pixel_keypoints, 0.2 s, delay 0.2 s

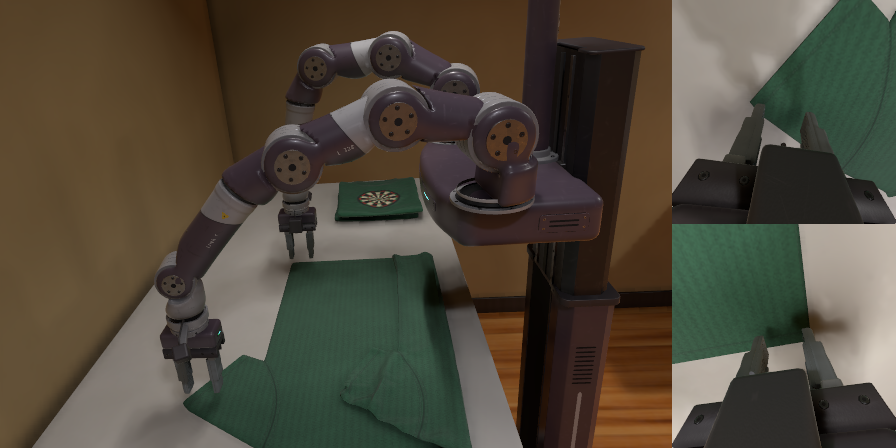R -93 77 1370, 7 91 40, -100 4 9, 41. L -241 288 922, 8 92 39, 100 -5 -8, 44. Base. Camera 657, -8 -91 -40

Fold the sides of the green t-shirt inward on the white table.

R460484503 L356659504 B500500500
